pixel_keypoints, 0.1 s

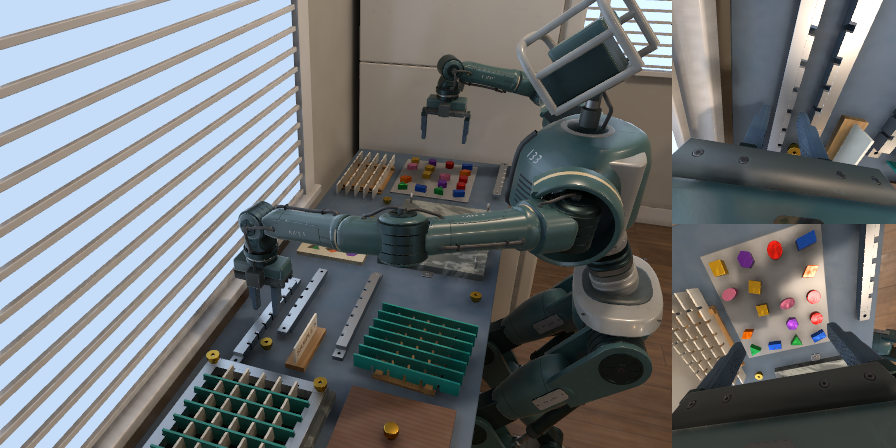R 324 -262 1704, 2 86 51, 94 16 -30, 110. L -147 173 1204, 1 86 51, 93 17 -31, 36. Base. Camera 799, -1 -86 -51

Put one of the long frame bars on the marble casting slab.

R609311500585365500628372500 L426554504 B500500500
